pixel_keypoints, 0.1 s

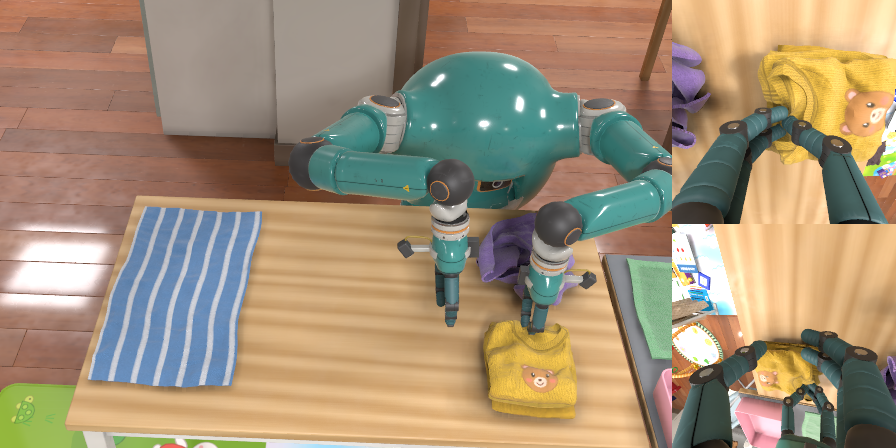R 188 139 1419, 6 87 50, 4 -50 87, 38, tips 0 -28 145, 12 27 147, -12 27 147. L 343 175 1485, -2 74 67, -11 66 -74, 0, tips 0 6 146, 12 -4 147, -12 -4 148. Base. Camera 1993, 2 -73 -68

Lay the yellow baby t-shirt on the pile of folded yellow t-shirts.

R612531500613639498610607501t500500500i500500500m500500500 L706570504694648504694635504t500466476i500525484m500529482 B500500500
